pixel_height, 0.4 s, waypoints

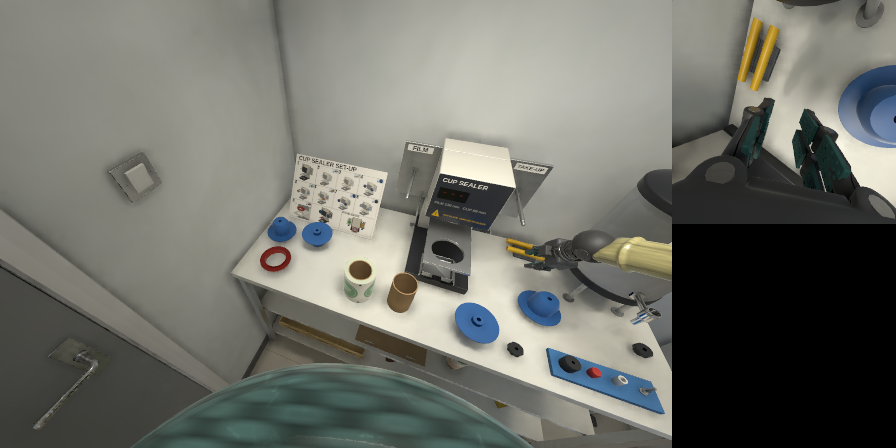R 695 708 516, 10 88 46, -24 47 -85, 36. Base. Camera 848, 0 72 70, 100 0 0

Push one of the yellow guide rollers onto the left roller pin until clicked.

R527243083452516512500 B500500500
